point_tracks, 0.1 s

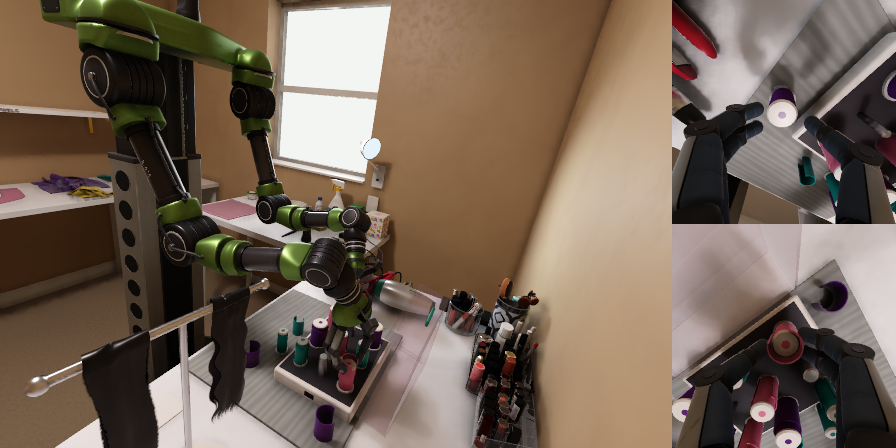R 30 292 648, -4 99 14, -85 4 -53, 29, tips 0 -24 145, 12 23 147, -12 23 146. L 40 224 921, -12 94 32, 11 33 -94, 45, tips 0 32 145, 12 -30 146, -12 -31 147. Base. Camera 593, 12 -94 -32
0: (351.4, 306.1, 0.630)
1: (358.1, 356.1, 0.661)
2: (339.2, 362.6, 0.634)
3: (0.000, -0.024, 0.145)
4: (0.012, 0.023, 0.147)
5: (-0.012, 0.023, 0.146)
10: (353.7, 261.0, 0.882)
11: (349.9, 302.6, 0.890)
12: (346.8, 290.7, 0.951)
13: (0.000, 0.032, 0.145)
14: (0.012, -0.030, 0.146)
15: (-0.012, -0.031, 0.147)
base: (0.000, 0.000, 0.000)

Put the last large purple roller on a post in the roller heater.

0: (349.5, 315.5, 0.638)
1: (353.6, 365.5, 0.664)
2: (340.3, 370.3, 0.645)
3: (0.000, -0.014, 0.143)
4: (0.012, 0.014, 0.144)
5: (-0.012, 0.016, 0.145)
10: (352.8, 267.9, 0.890)
11: (348.6, 308.2, 0.902)
12: (345.8, 297.4, 0.956)
13: (0.000, 0.027, 0.145)
14: (0.012, -0.026, 0.146)
15: (-0.012, -0.026, 0.147)
